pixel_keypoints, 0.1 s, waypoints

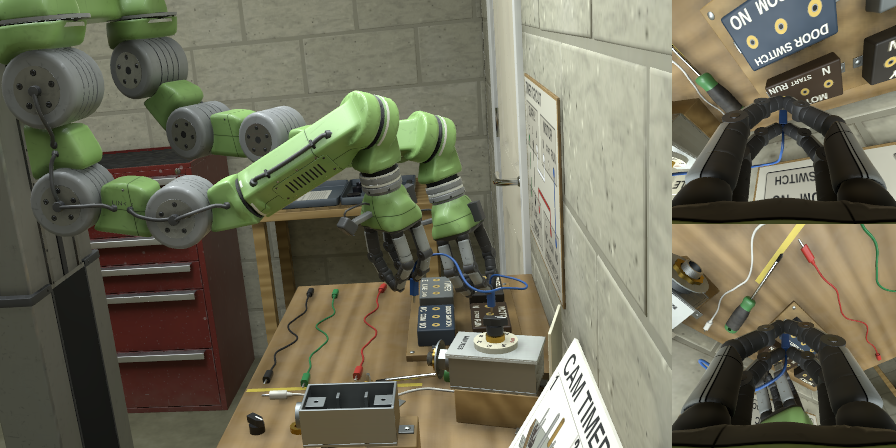R 106 81 1196, 25 90 36, -61 -14 78, 0, tips 18 -5 147, 18 5 147, -18 10 148, -18 -6 147. L 231 100 1266, 34 94 10, 53 -27 80, 0, tips 18 4 147, 18 -6 148, -18 -9 147, -18 7 147. Base. Camera 544, -10 -96 -25

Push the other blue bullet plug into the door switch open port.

R550472500573580498562575501t500514492i500477488m500477488r500522488 L617498504641598505637604505t500484492i500524487m500524488r500477488 B500501500
